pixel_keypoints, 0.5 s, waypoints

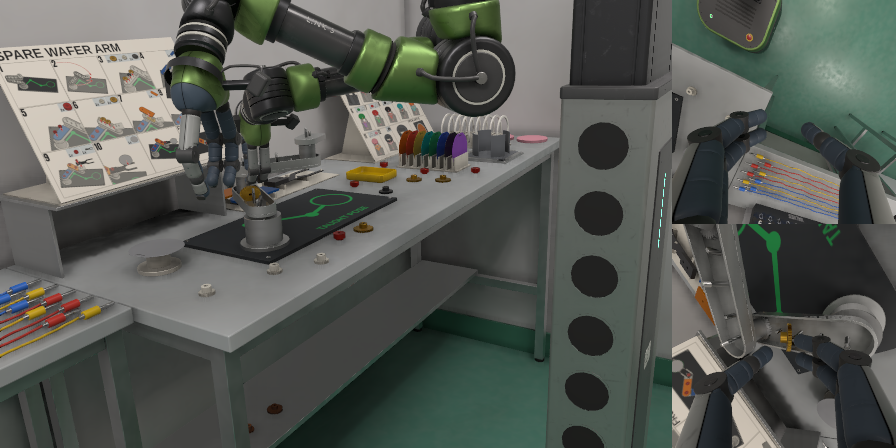R -166 -106 1244, -13 71 69, 36 69 -63, 24, tips 0 -21 145, 12 19 146, -12 20 147. L -155 -55 778, 6 95 30, -23 31 -92, 38, tips 0 28 146, 12 -27 147, -12 -27 147. Base. Camera 403, -6 -95 -30

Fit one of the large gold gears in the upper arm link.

R417374526412433525418457523t500500500i500500500m500500500 L363286500364442497385424503t500500500i500500500m500500500 B500500500
